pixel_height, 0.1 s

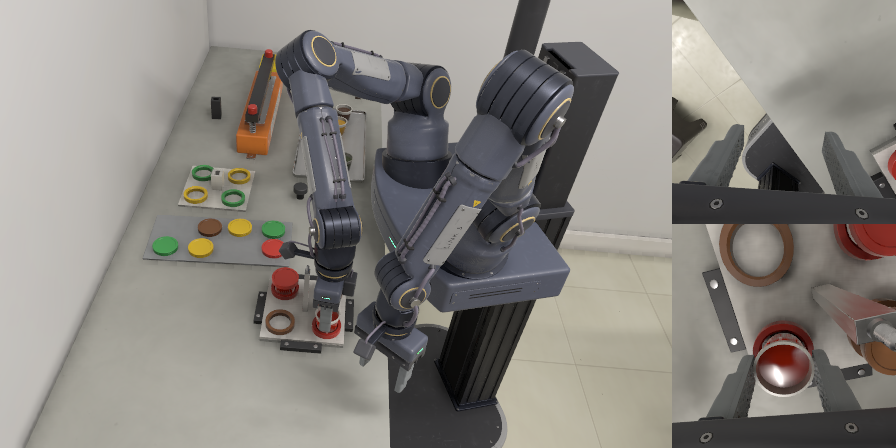R 56 908 795, 0 100 0, 18 0 98, 47. L 149 866 638, 0 100 0, -76 0 65, 66. Base. Camera 962, 5 65 76, 100 -8 0

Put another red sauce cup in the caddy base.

R326316047500500500498 L382370096 B500500500
